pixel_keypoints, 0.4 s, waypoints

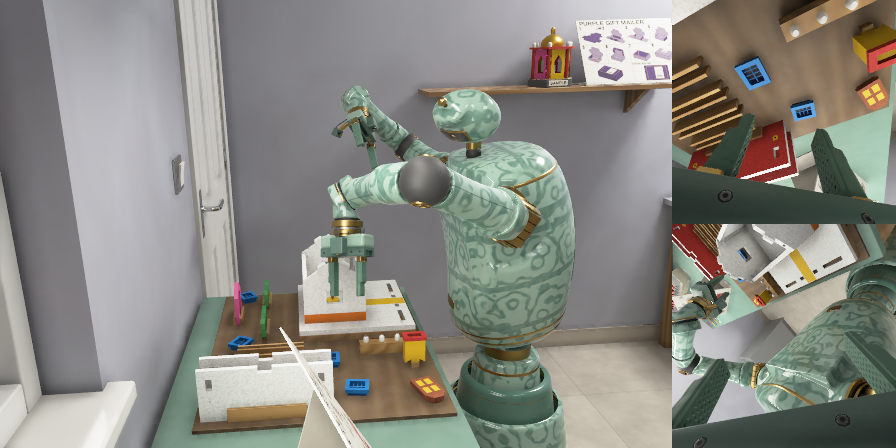R 90 -202 1742, 15 84 -53, 39 44 81, 110. L 24 145 1320, 0 99 -11, 83 -6 -55, 56. Base. Camera 1479, -3 -96 -28

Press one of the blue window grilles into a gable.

R523347500 L518599464536685458500685434 B500500500
